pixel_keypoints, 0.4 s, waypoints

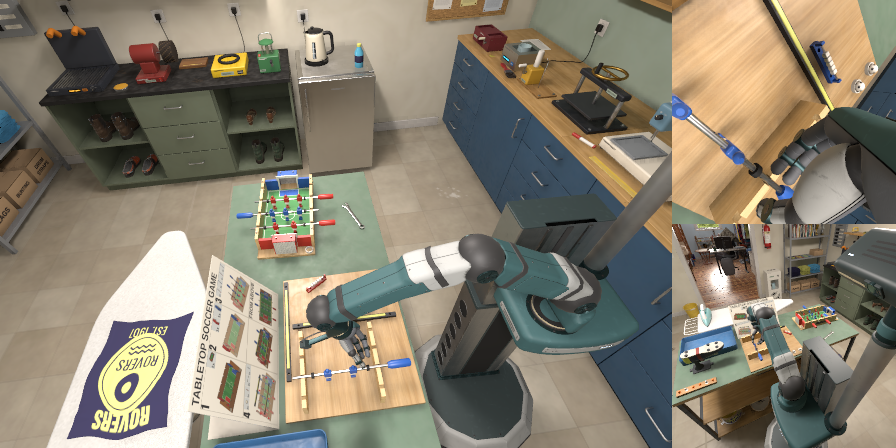R 71 363 920, 45 88 14, 19 -25 95, 25, tips 15 26 124, 21 67 125, 4 67 125. Base. Camera 1053, -4 -67 -74

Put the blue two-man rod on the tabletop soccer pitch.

R506657545524720542526701548t500500500i500500500m500500500 B500500500
